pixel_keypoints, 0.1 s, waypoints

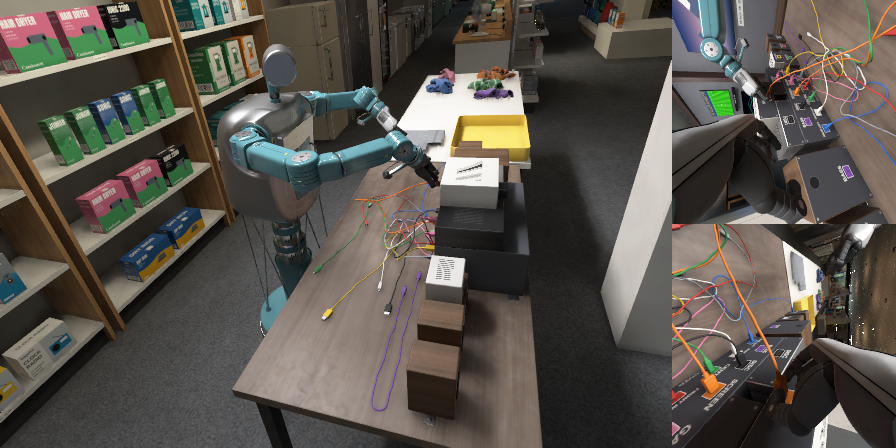R 327 -127 1262, 66 72 19, 28 -48 83, 5, tips 19 32 107, 18 61 109, 7 44 63. L 268 -330 1517, 78 48 40, -13 -51 85, 32, tips 16 -14 109, 15 -80 110, 6 -43 74. Base. Camera 830, -12 -84 -52

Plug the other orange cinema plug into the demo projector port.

R578398497601440502601437496t503527480i507473478m500500500 L543354481569375467571381472t500501500i500501499m500499500 B500500500
